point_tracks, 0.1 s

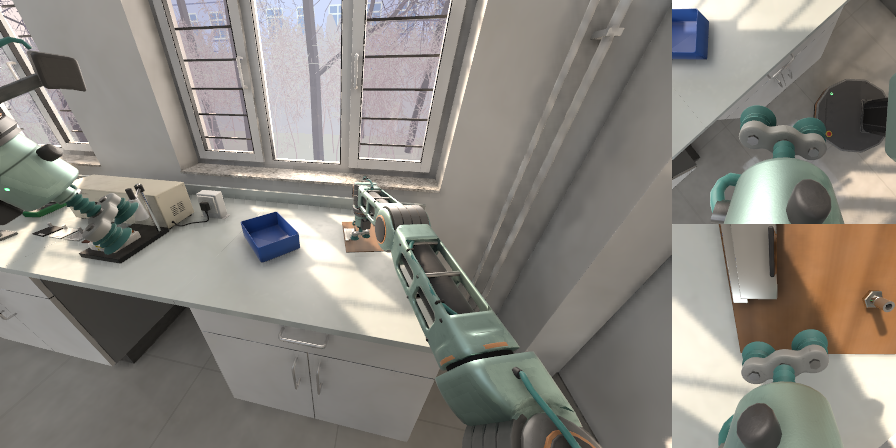R 94 51 892, 0 86 51, 95 -16 27, 40. L -241 2 261, 34 56 76, 41 64 -66, 40. Camera 555, 0 -85 -52
0: (361.3, 208.5, 0.830)
1: (352.2, 237.4, 0.884)
2: (366.5, 234.7, 0.900)
10: (-47.2, 135.5, 0.170)
11: (116.1, 243.6, 0.241)
12: (126.8, 209.3, 0.280)

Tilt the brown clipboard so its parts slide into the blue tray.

0: (361.1, 208.3, 0.830)
1: (352.0, 237.2, 0.884)
2: (366.3, 234.5, 0.900)
10: (-48.0, 135.4, 0.170)
11: (115.8, 243.6, 0.241)
12: (126.5, 209.3, 0.280)
